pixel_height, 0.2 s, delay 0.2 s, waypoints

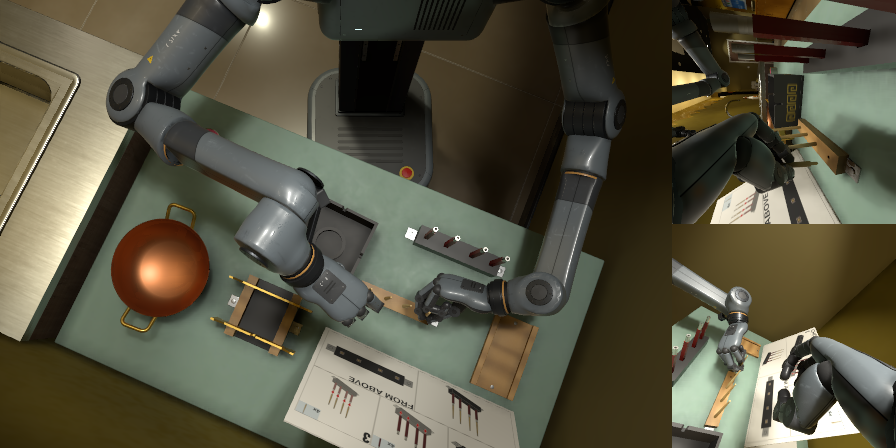R 26 872 26, 12 99 -9, 75 -14 -64, 4, tips 17 32 108, 25 60 109, 6 44 75, -13 40 67. L 179 1068 -3, -52 64 -56, 77 8 -63, 0, tips 16 -37 123, 24 -54 125, 6 -53 124, -14 -42 56. Base. Camera 1159, 0 99 16, 100 0 0

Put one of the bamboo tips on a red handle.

R351295288500500500501t500500500i500500500m500500499r500500500 L429313137501500500499t504488497i499510496m500502498r500501501 B501500500
